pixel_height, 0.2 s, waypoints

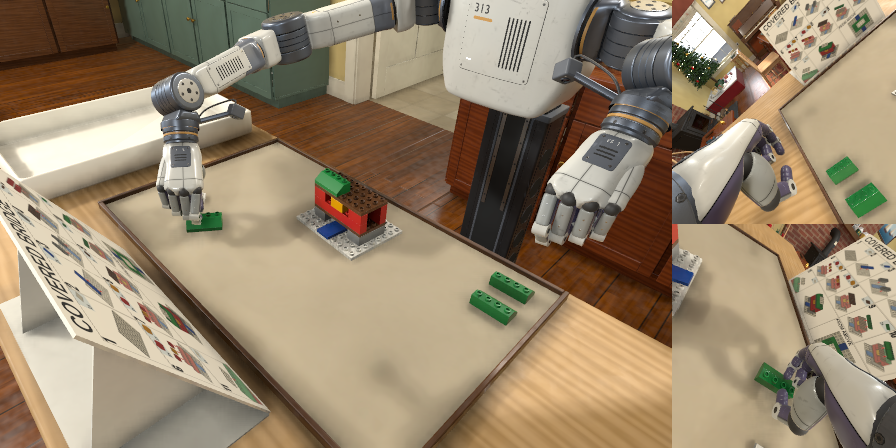R -243 495 693, 0 100 0, 16 0 -99, 6, tips 17 32 107, 18 63 107, 6 44 74, -10 40 66, -22 39 60. L 279 338 444, 0 100 0, 76 0 65, 8, tips 18 -31 107, 18 -64 108, 6 -44 74, -10 -40 66, -22 -39 60. Base. Camera 519, 2 59 81, 100 -3 0

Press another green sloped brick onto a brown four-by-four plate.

R198216024500500500494t500505500i500496501m500500500r500500500l500500500 L554238181500500500499t500499499i500500500m500500499r500499499l500499500 B500500500
